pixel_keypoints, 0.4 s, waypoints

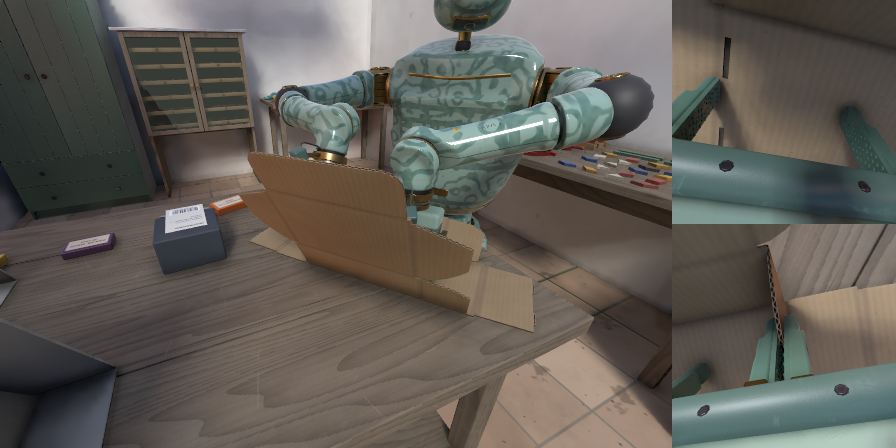R -41 12 608, -20 97 10, -89 -22 41, 3. L 128 77 583, -3 92 40, -87 -22 43, 110. Base. Camera 365, -1 -88 -48

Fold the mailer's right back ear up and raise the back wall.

R494427529490514528478510531 L572478506534551504599579506 B500500500
